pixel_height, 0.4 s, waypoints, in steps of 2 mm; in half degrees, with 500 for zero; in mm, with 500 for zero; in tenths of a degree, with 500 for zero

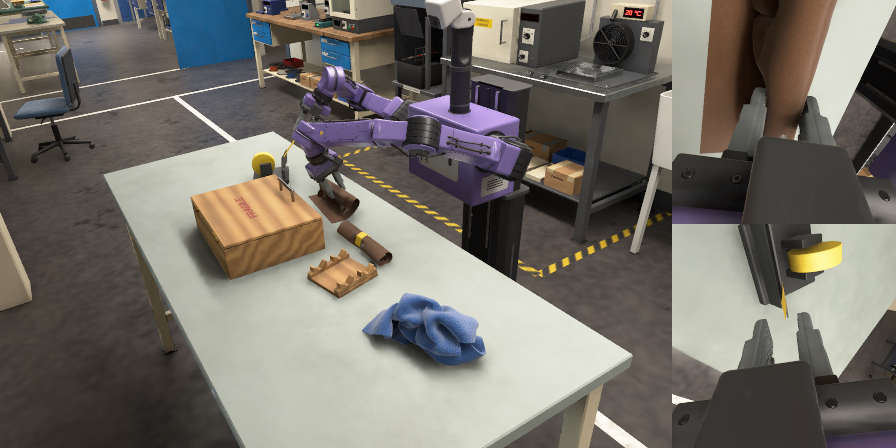R -169 606 1773, -61 79 -6, -79 -61 -7, 26. L -54 712 1504, 31 93 18, 81 -36 47, 33. Base. Camera 1644, -4 48 87, 100 8 0

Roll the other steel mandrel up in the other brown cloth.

R300130519 L343188470510500482467 B500500500
